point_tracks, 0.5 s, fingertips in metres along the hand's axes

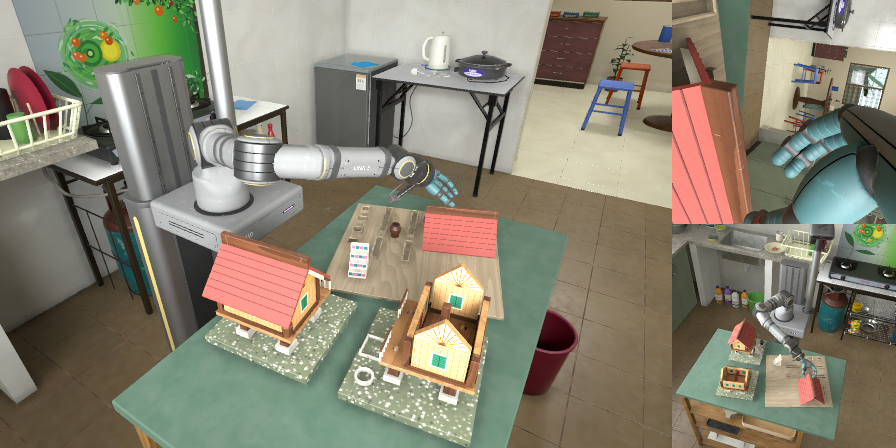R 289 -64 1062, 73 65 22, 24 -54 81, 39, tips 12 13 105, 18 65 105, 3 65 105. Base. Camera 641, -1 -85 -52
0: (417.4, 165.0, 1.035)
1: (450.0, 203.5, 1.038)
2: (450.4, 191.8, 1.085)
3 thumb: (0.012, 0.013, 0.105)
4 index: (0.018, 0.065, 0.105)
5 middle: (0.003, 0.065, 0.105)
base: (0.000, 0.000, 0.000)

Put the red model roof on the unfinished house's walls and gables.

0: (417.8, 164.4, 1.057)
1: (450.4, 201.4, 1.060)
2: (449.8, 190.7, 1.109)
3 thumb: (0.012, 0.013, 0.104)
5 middle: (0.003, 0.065, 0.106)
